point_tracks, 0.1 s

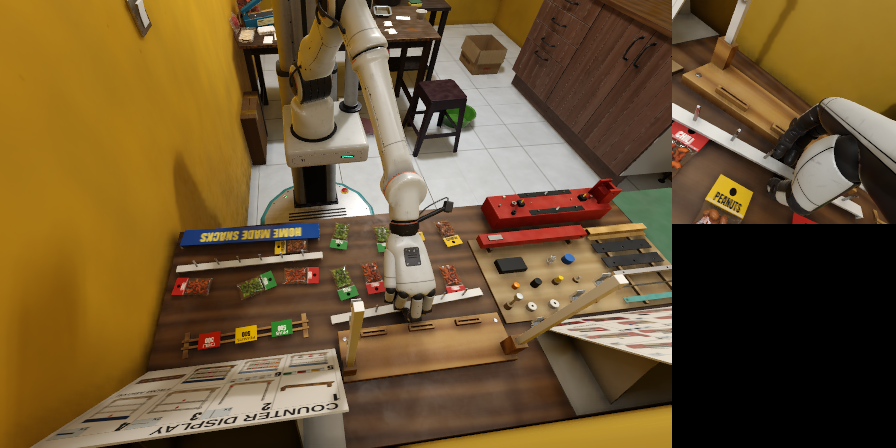R 184 192 756, 0 69 73, 11 72 -68, 30, tips 21 41 176, 33 92 178, 9 92 177, -14 57 94, -31 56 85. Base. Camera 743, 1 -61 -79
0: (417.5, 272.2, 0.669)
1: (405.4, 290.6, 0.773)
2: (411.0, 308.4, 0.739)
3: (0.021, 0.041, 0.176)
4: (0.033, 0.092, 0.178)
5: (0.009, 0.092, 0.177)
6: (-0.014, 0.057, 0.094)
7: (-0.031, 0.056, 0.085)
base: (0.000, 0.000, 0.000)

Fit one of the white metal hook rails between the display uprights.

0: (417.3, 274.0, 0.669)
1: (404.9, 290.5, 0.776)
2: (410.3, 308.5, 0.743)
6: (-0.014, 0.057, 0.093)
7: (-0.030, 0.056, 0.085)
